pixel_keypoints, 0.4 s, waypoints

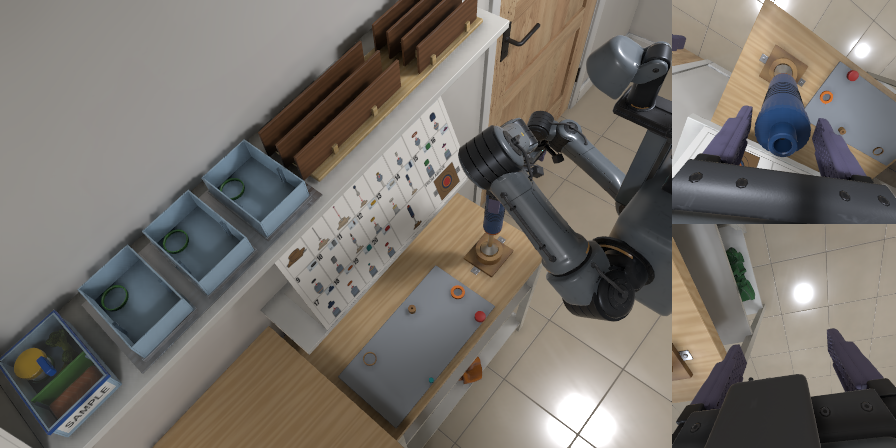R 636 -185 1842, 16 51 85, 67 -69 28, 94. L 442 -72 1545, 16 51 85, -36 83 -43, 69. Base. Camera 1694, -16 -51 -85

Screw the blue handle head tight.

R697380500 L663419499661478496657438501
